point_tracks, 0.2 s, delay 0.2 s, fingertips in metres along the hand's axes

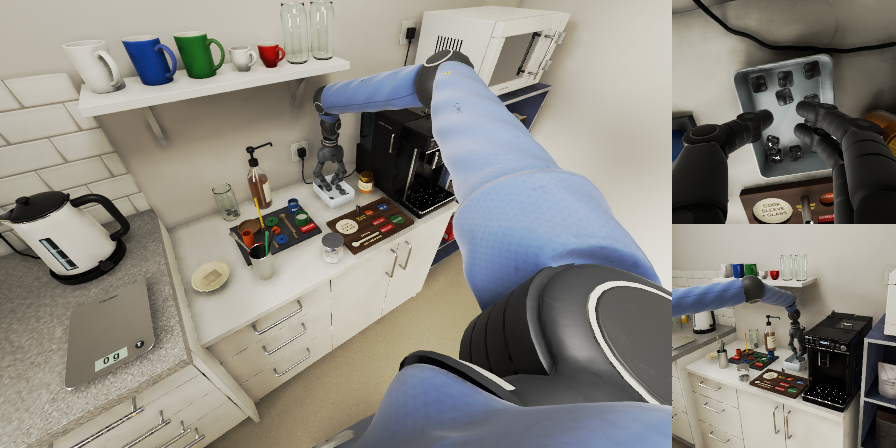R -27 -195 1165, -2 66 75, 94 -23 24, 25, tips 0 -24 176, 15 23 178, -15 23 178. Base. Head -34 44. Camera 744, 0 -72 -69
0: (329.2, 155.6, 1.075)
1: (324.1, 179.7, 1.160)
2: (333.8, 177.8, 1.171)
3 thumb: (0.000, -0.024, 0.176)
4 index: (0.015, 0.023, 0.178)
5 middle: (-0.015, 0.023, 0.178)
base: (0.000, 0.000, 0.000)
head: (-0.601, 0.760)

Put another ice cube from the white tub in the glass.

0: (328.3, 160.7, 1.107)
1: (323.4, 183.8, 1.192)
2: (332.9, 181.8, 1.202)
5 middle: (-0.015, 0.024, 0.178)
head: (-0.600, 0.759)
